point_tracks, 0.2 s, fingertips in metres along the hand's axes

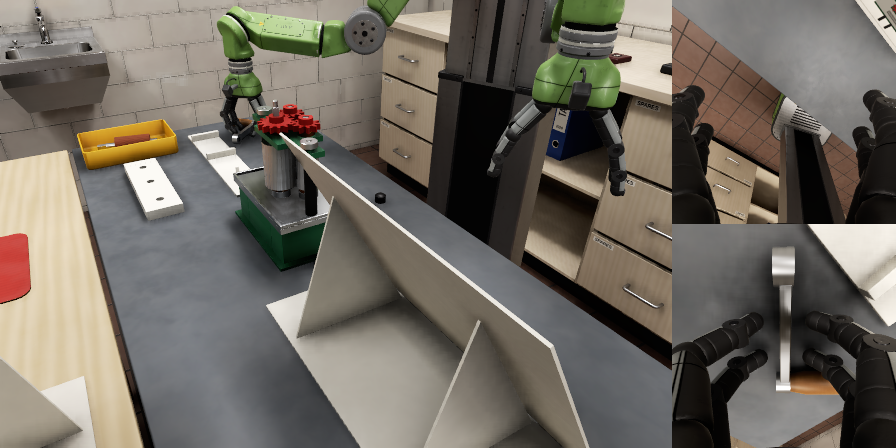R -236 -251 1328, 0 86 51, -96 -14 24, 34, tips 18 -24 146, 18 26 146, -18 25 146, -18 -24 146. L 286 -70 658, 1 85 52, -93 -19 32, 126, tips 18 74 147, 18 -74 147, -18 -74 147, -18 74 147. Base. Camera 1345, -1 -85 -52
0: (241.3, 82.2, 1.267)
1: (255.1, 128.8, 1.322)
2: (236.3, 126.9, 1.334)
3 thumb: (0.018, -0.024, 0.146)
4 index: (0.018, 0.026, 0.146)
5 middle: (-0.018, 0.025, 0.146)
6 ring: (-0.018, -0.024, 0.146)
10: (576.0, 77.5, 0.595)
11: (496.1, 161.3, 0.681)
12: (615.6, 178.6, 0.635)
13 thumb: (0.018, 0.074, 0.147)
14 index: (0.018, -0.074, 0.147)
15 middle: (-0.018, -0.074, 0.147)
16 ring: (-0.018, 0.074, 0.147)
base: (0.000, 0.000, 0.000)

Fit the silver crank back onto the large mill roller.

0: (241.3, 82.2, 1.267)
1: (256.5, 129.0, 1.321)
2: (234.9, 126.8, 1.335)
3 thumb: (0.018, -0.029, 0.147)
4 index: (0.018, 0.029, 0.147)
5 middle: (-0.018, 0.028, 0.147)
6 ring: (-0.018, -0.029, 0.147)
10: (575.8, 77.5, 0.595)
11: (495.9, 161.3, 0.681)
12: (615.4, 178.6, 0.635)
